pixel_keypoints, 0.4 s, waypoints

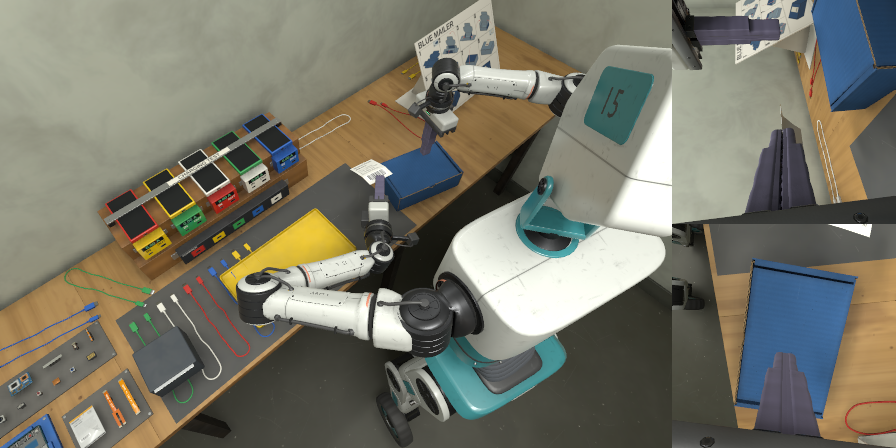R 263 -218 1158, 1 52 85, -46 -75 47, 0. L 122 -119 1091, 9 -76 64, 10 65 76, 0. Base. Camera 1049, -1 -52 -85

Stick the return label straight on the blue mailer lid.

R596342499590391499586385499 L542484499543438496543433502 B537498452
